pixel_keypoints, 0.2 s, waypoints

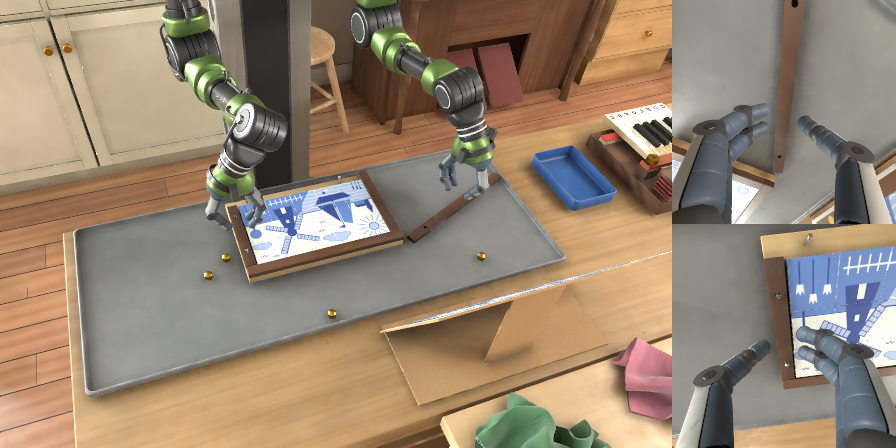R -198 -6 1178, 2 66 75, 95 -25 20, 29, tips 0 -24 145, 12 23 147, -12 23 147. L 276 -79 1277, -7 66 75, 68 58 -45, 30, tips 0 24 145, 12 -23 146, -12 -23 147. Base. Camera 1704, 4 -68 -73

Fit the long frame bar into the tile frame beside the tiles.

R388413508390492493412487487t500503499i500496499m500496499 L634400522628466522614451519t500500500i500501500m500500500 B500500500
